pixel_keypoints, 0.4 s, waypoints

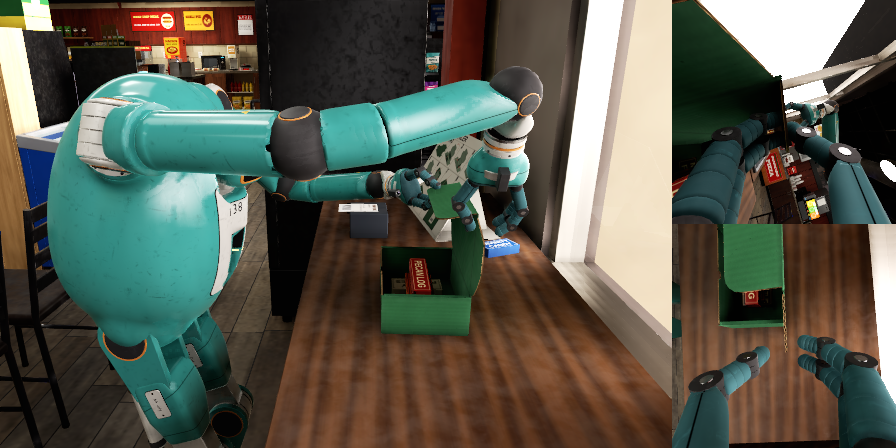R 247 -1 873, 2 75 66, 100 2 -5, 29, tips 0 -24 146, 12 22 146, -12 22 146. L 219 -75 1153, 45 11 -88, -34 -90 -29, 0, tips 0 9 145, 12 -7 147, -12 -4 145. Base. Camera 527, -1 -95 -32

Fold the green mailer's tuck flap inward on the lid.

R661409500631497500664499500t500501500i500500500m500501500 L574464508599453505605463504t500478487i500520490m500509496 B500500500
